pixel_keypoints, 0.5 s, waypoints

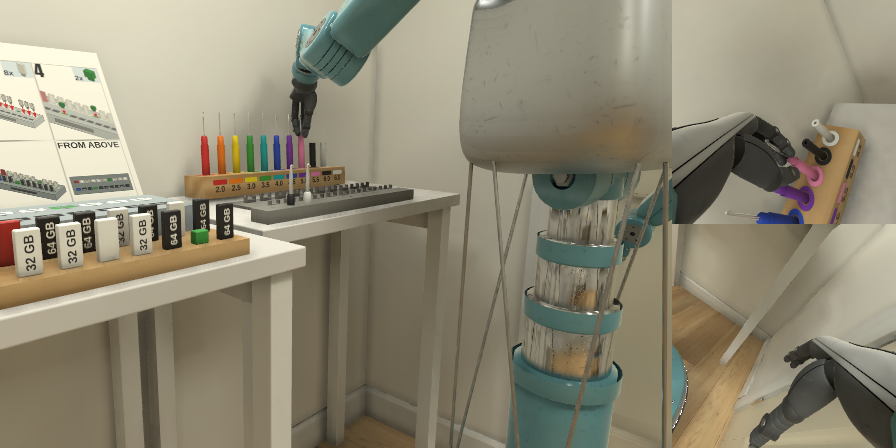R 525 182 1165, -3 98 20, -61 -18 78, 96, tips 15 -12 123, 21 106 124, 4 106 125. L -79 -223 1260, -4 97 23, 36 23 -91, 12, tips 15 -32 124, 24 -60 124, 5 -58 123. Base. Camera 962, 2 -98 -19

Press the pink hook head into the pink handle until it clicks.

R738542501758632501708609501t500500500i500500500 L467292503468369504465368499t500494499i500502501m501500502 B500500500
